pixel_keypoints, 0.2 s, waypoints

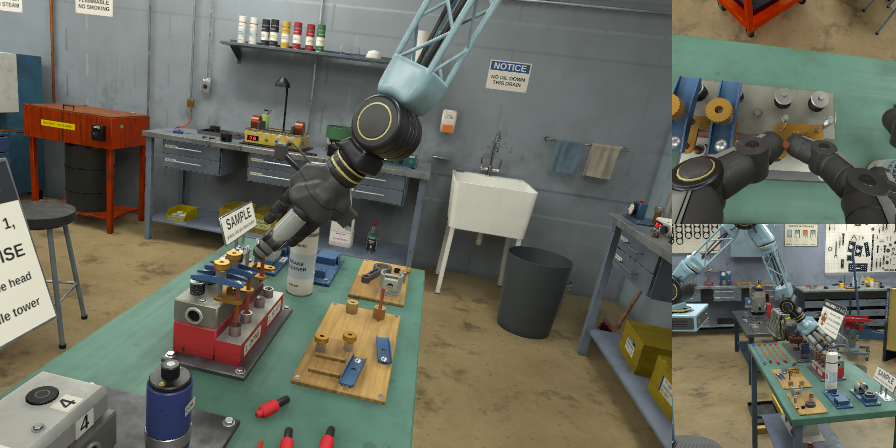R -115 35 812, -69 63 36, 20 -32 93, 1, tips 0 -12 175, 30 94 176, 0 12 178, -30 95 176. Camera 415, 12 -96 -27

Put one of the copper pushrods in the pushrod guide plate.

R479466504429537505432533499t500513494i500500500m500481490r500501499
